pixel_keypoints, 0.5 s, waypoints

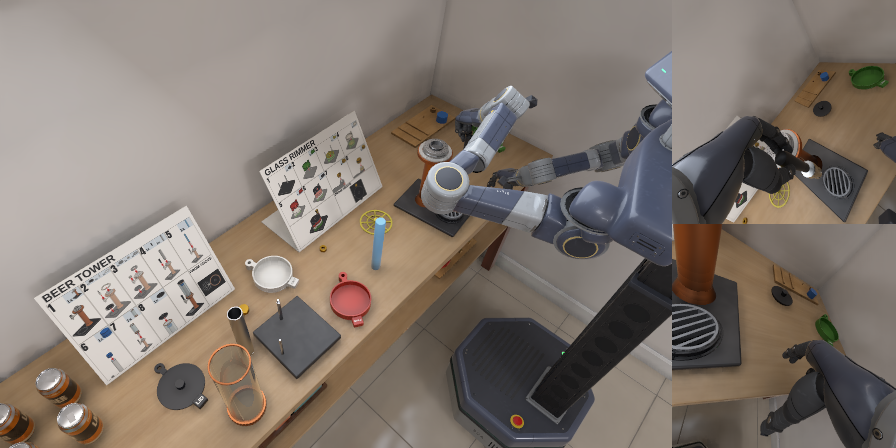R 561 -99 1571, 0 65 76, -27 -73 63, 96, tips 15 -10 124, 24 103 125, 6 103 125, -10 40 66, -21 39 59. L 394 -247 1349, -1 63 77, 39 72 -58, 14, tips 15 -32 124, 23 -61 125, 5 -62 124, -10 -43 56, -22 -42 51. Base. Camera 1196, 0 -65 -76

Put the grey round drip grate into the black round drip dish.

R671417501t500500500i500500501m500500500r500500500l500500500 L642320498634375499629368494t504467485i497515495m500516493r500501500l500500500 B500500500
